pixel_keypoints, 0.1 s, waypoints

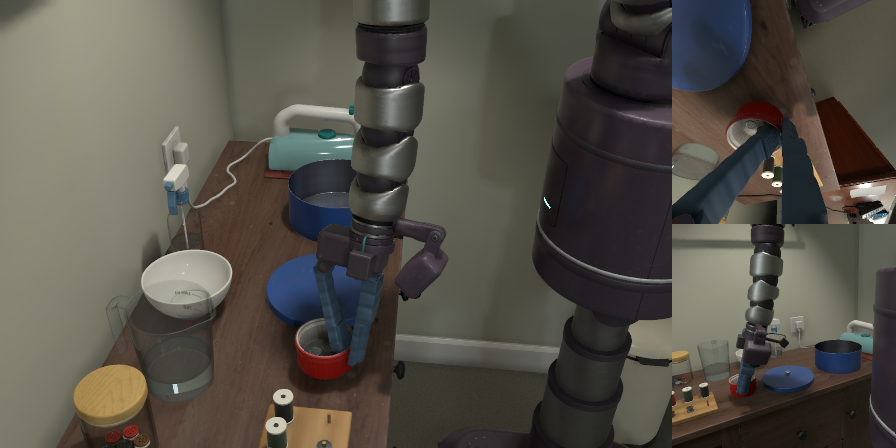R 23 191 1038, -14 94 29, 94 23 -27, 6. Camera 778, 0 -84 -55

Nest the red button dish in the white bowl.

R494537507477647506490652507
